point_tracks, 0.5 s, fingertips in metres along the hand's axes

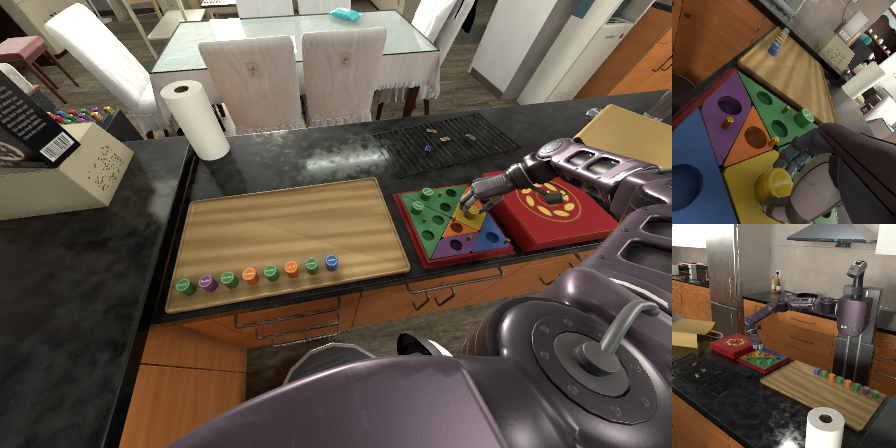R 376 -37 629, -1 57 82, -100 -8 4, 26, tips 11 19 105, 20 57 105, 5 57 105, -9 36 47, -18 35 43. Base. Head -19 56. Camera 546, 0 -56 -83
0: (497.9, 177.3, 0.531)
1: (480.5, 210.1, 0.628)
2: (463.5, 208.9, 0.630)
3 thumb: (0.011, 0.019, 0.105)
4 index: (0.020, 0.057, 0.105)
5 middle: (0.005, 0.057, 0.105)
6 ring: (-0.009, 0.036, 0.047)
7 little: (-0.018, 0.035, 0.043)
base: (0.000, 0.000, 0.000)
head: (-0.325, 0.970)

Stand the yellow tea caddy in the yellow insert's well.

0: (498.4, 176.9, 0.529)
1: (483.0, 210.1, 0.626)
2: (461.6, 208.5, 0.628)
3 thumb: (0.012, 0.011, 0.104)
4 index: (0.020, 0.065, 0.105)
5 middle: (0.005, 0.066, 0.105)
6 ring: (-0.009, 0.035, 0.047)
7 little: (-0.018, 0.034, 0.044)
